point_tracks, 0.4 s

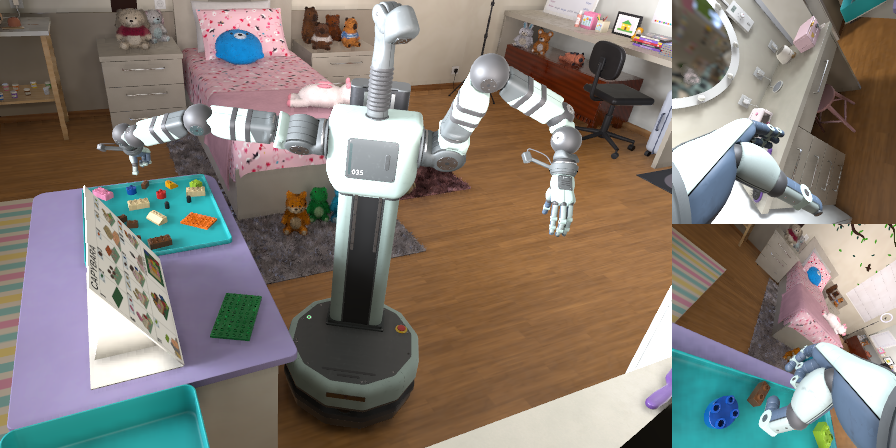R -675 -183 1787, -7 84 54, 7 -53 84, 25, tips 13 13 90, 14 65 92, 5 36 62, -8 34 56. L 532 -8 1291, -6 84 53, 12 -52 84, 81, tips 13 10 103, 18 -89 104, 3 -90 105, -11 -90 102. Base. Camera 1688, 6 -84 -53
0: (134.5, 137.8, 1.722)
1: (136.8, 173.0, 1.768)
2: (141.9, 167.2, 1.806)
3: (0.013, 0.013, 0.090)
4: (0.014, 0.065, 0.092)
5: (0.005, 0.036, 0.062)
6: (-0.008, 0.034, 0.056)
10: (563.0, 177.0, 1.227)
11: (544.2, 209.7, 1.333)
12: (553.4, 230.7, 1.249)
13: (0.013, 0.010, 0.103)
14: (0.018, -0.089, 0.104)
15: (0.003, -0.090, 0.105)
16: (-0.011, -0.090, 0.102)
base: (0.000, 0.000, 0.000)

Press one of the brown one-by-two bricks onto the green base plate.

0: (134.5, 138.6, 1.723)
1: (136.6, 173.8, 1.769)
2: (141.7, 168.0, 1.807)
3: (0.013, 0.014, 0.090)
4: (0.013, 0.065, 0.091)
6: (-0.009, 0.034, 0.055)
10: (563.3, 177.2, 1.227)
11: (544.3, 209.9, 1.333)
12: (553.5, 230.9, 1.249)
